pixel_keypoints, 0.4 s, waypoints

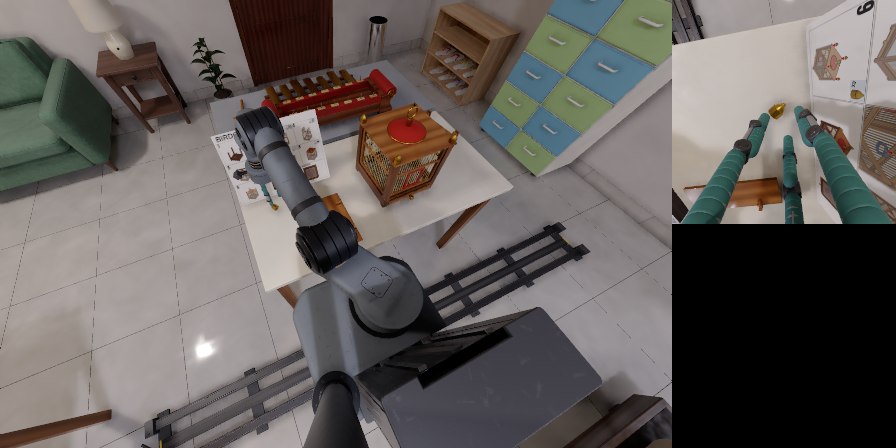R -268 -115 991, 0 50 87, -84 -47 27, 46. Base. Camera 873, 0 -49 -87

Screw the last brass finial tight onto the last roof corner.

R429442537441474535429464533 B500500500
